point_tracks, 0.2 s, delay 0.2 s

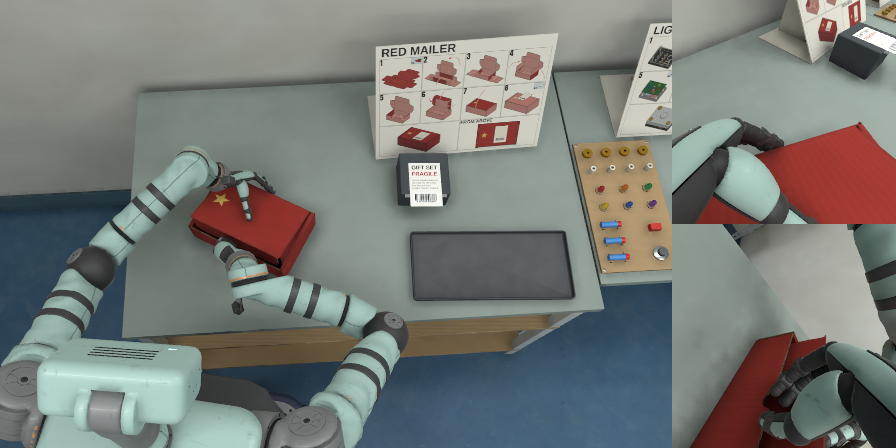R -225 63 1376, 17 -3 98, -82 -56 12, 16, tips 13 25 104, 18 53 105, 4 53 105. L -176 -47 1415, 46 77 45, -41 63 -66, 81, tips 14 14 102, 18 -89 104, 4 -92 105. Base. Camera 1395, 1 -36 -93
0: (216.4, 255.3, 1.258)
1: (242.0, 255.3, 1.374)
2: (229.4, 246.3, 1.378)
3: (0.013, 0.025, 0.104)
4: (0.018, 0.053, 0.105)
5: (0.004, 0.053, 0.105)
10: (232.1, 160.8, 1.361)
11: (248.6, 216.1, 1.381)
12: (269.8, 189.9, 1.448)
13: (0.014, 0.014, 0.102)
14: (0.018, -0.089, 0.104)
15: (0.004, -0.092, 0.105)
base: (0.000, 0.000, 0.000)

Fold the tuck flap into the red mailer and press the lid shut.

0: (216.0, 256.5, 1.261)
1: (242.5, 255.9, 1.376)
2: (229.2, 246.3, 1.381)
4: (0.018, 0.054, 0.105)
5: (0.003, 0.057, 0.106)
10: (231.7, 163.0, 1.361)
11: (249.3, 217.2, 1.386)
12: (269.3, 191.6, 1.448)
13: (0.011, 0.005, 0.104)
15: (0.002, -0.083, 0.107)
